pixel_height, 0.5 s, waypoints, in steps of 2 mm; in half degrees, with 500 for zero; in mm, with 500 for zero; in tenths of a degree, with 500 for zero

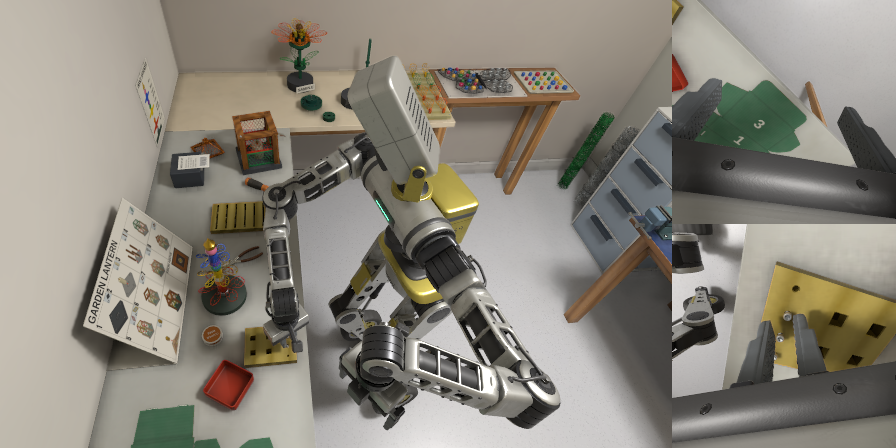R -77 1071 493, 1 100 0, -80 1 -60, 19. L 99 786 253, -1 100 0, 66 0 -75, 110. Base. Camera 1925, 4 76 65, 100 -5 0

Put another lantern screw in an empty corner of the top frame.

R287343418 B500500500
